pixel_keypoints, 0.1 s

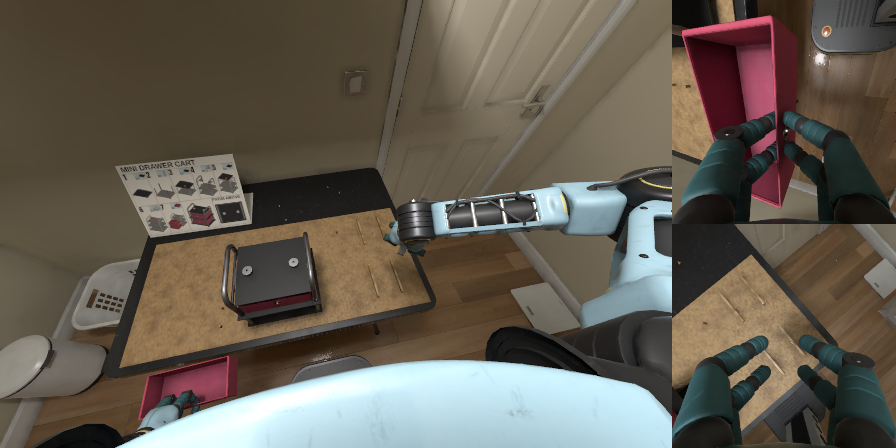R 195 47 628, 21 22 95, 88 39 -28, 30, tips 18 -23 131, 19 23 131, -19 23 131, -19 -23 131. L -353 435 529, -7 28 96, 18 95 -26, 0, tips 19 6 131, 19 -7 131, -19 -6 131, -19 7 130. Base. Camera 818, 0 -58 -82

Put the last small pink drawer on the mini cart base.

R572512501559518501576529501t500500500i500500500m500500500r500500500 L354825510383783508383768508t500484492i500526485m500524486r500478486 B500500500
